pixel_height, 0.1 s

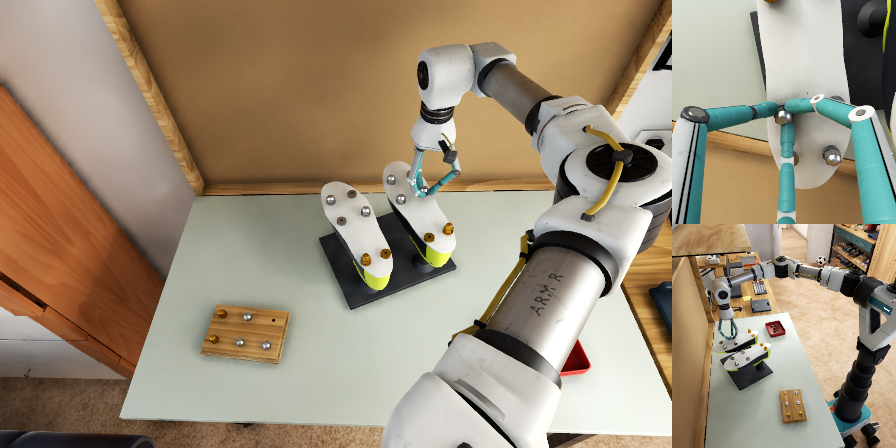R 152 672 611, 0 100 0, -95 0 30, 14, tips 0 -14 199, 11 1 198, -10 10 199. Camera 852, -6 79 61, 100 7 0

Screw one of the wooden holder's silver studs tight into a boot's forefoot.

R423188180500482500502t500500500i501502500m499500500
